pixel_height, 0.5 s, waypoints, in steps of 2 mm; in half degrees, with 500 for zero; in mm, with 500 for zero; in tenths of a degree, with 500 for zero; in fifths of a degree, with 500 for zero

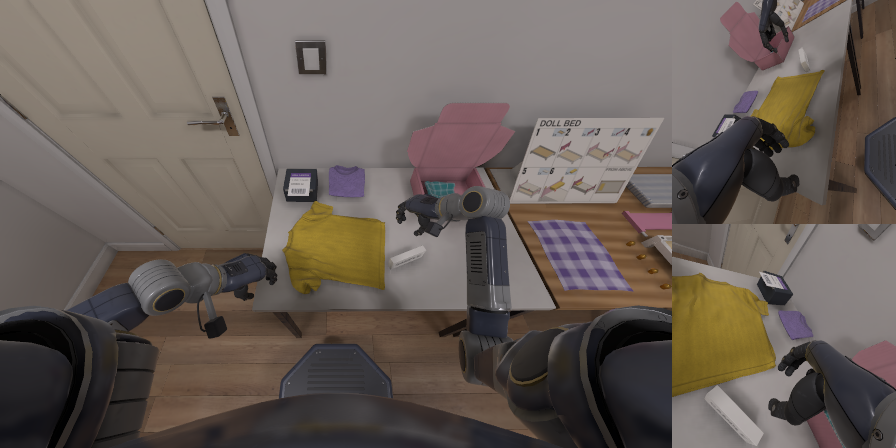R 218 574 381, -1 100 1, -60 -2 80, 43, tips 15 18 124, 24 76 125, 7 76 125, -10 40 66, -22 39 59. L -190 574 193, 0 100 1, -74 1 -68, 43, tips 15 -18 124, 21 -76 125, 4 -76 125, -13 -76 122, -28 -78 109. Base. Head 0 56. Camera 1486, 0 83 56, 100 0 0

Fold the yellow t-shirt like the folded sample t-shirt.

R410228456499504498501t500499500i500499500m500500500r500500500l501500500 L252287456499496500501t500500500i500500500m500500500r500501500l500501500 B500500500
